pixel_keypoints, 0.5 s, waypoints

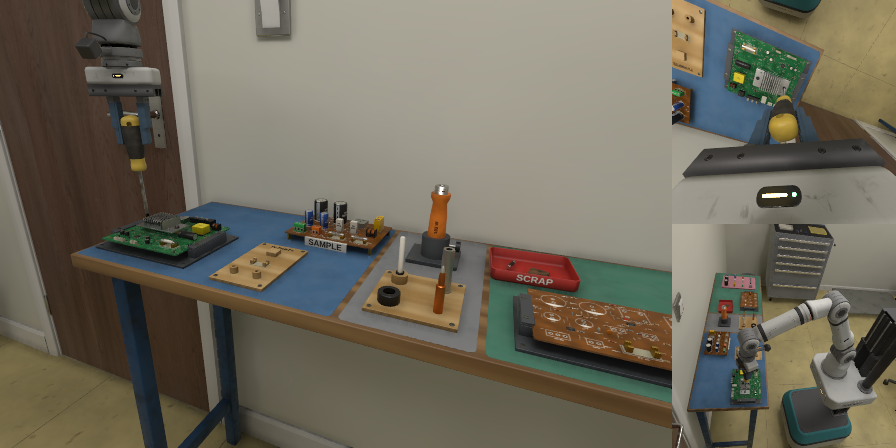R -377 -161 711, -1 94 33, -100 1 -5, 33. Base. Camera 294, 2 -94 -33

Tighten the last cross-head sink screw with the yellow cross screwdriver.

R290269504298374475299370532 B500500500
